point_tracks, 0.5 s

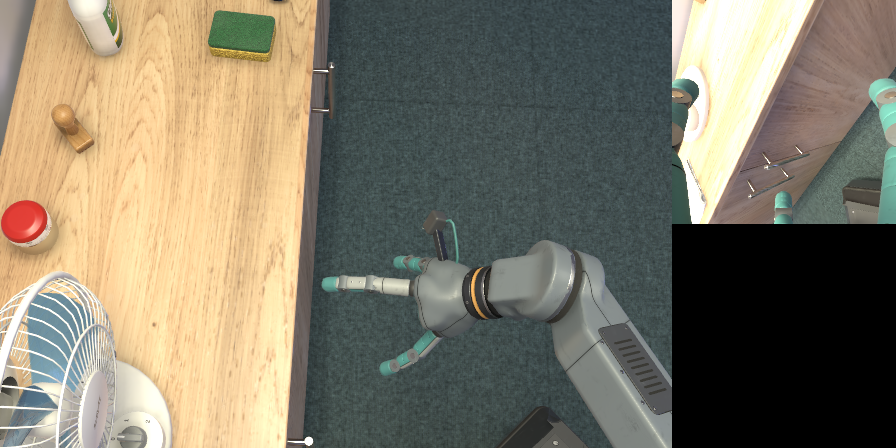R 51 102 1013, -73 15 67, 67 36 65, 142, tips 0 -82 147, 71 41 147, -71 41 147. Camera 1779, 0 -37 -93
0: (453.9, 295.3, 0.933)
1: (332.6, 283.5, 0.960)
2: (413.7, 321.7, 1.066)
3: (0.000, -0.082, 0.147)
4: (0.071, 0.041, 0.147)
5: (-0.071, 0.041, 0.147)

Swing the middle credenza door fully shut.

done
